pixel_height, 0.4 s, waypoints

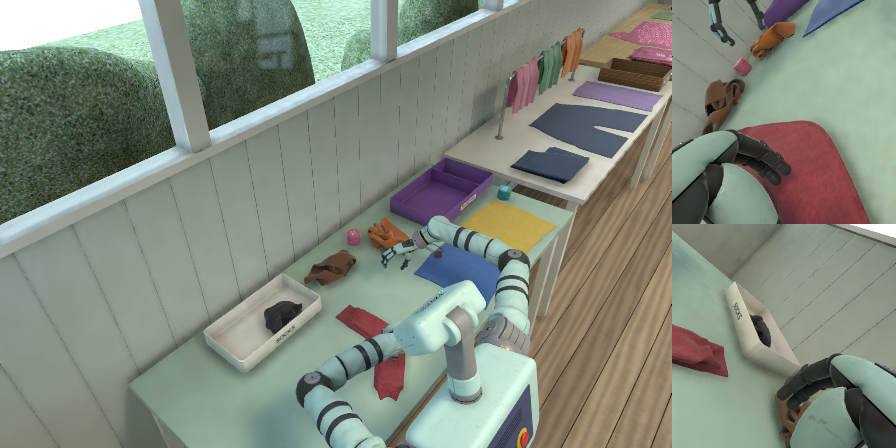R 147 1151 1301, -34 94 -4, -93 -34 -11, 53, tips 13 6 104, 18 72 105, 4 72 105. L 112 1235 1009, -1 100 4, 22 4 -97, 54, tips 13 -6 104, 18 -73 105, 3 -73 105. Base. Camera 1267, -3 59 80, 100 5 0

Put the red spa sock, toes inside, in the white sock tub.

R400262117498486507501t500499500i500500500m500500500 L390351016501500499501t500499500i500501500m500501500 B500500500
